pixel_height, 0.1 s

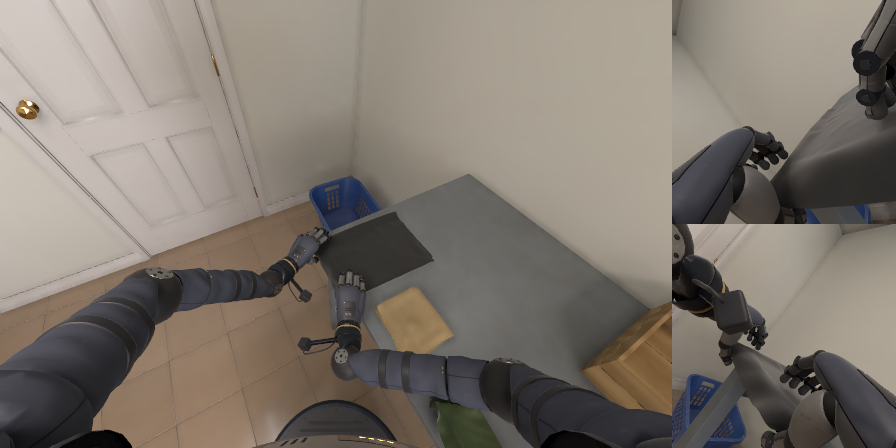R 26 715 352, 5 71 70, 6 -70 71, 62, tips 15 9 125, 21 85 125, 4 87 125, -13 84 121, -27 85 109. L -42 714 497, 43 70 58, -42 72 -56, 62, tips 15 -9 124, 21 -85 125, 4 -87 125, -12 -86 122, -27 -85 110. Base. Head 0 50. Camera 712, 0 77 64, 100 0 0

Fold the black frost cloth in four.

R343286004500500500491t500505500i500496500m500495500r500496500l500497500 L321246004500500500491t500495500i500505500m500505500r500505500l499499499 B500500500
